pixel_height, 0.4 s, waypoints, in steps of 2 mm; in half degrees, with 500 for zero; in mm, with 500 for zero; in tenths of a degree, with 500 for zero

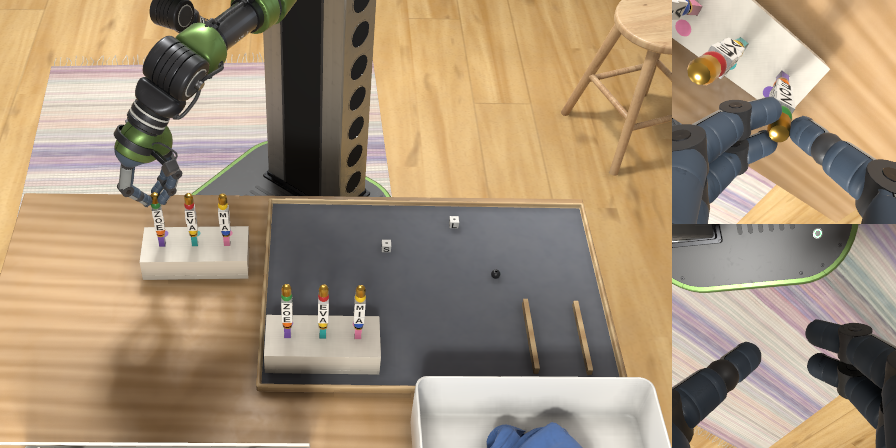R -288 1461 1844, 0 100 0, -62 0 -78, 27, tips 0 -23 145, 12 22 147, -12 22 147. L -271 1114 1104, 1 100 1, -81 1 -58, 5, tips 0 12 146, 12 -10 148, -12 -11 147. Base. Camera 2102, 2 73 68, 100 -2 0

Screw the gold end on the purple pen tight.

R201077320500500500499t500500500i500500500m500500500 L151193493501601501495t500491495i500506496m500506496 B500500500
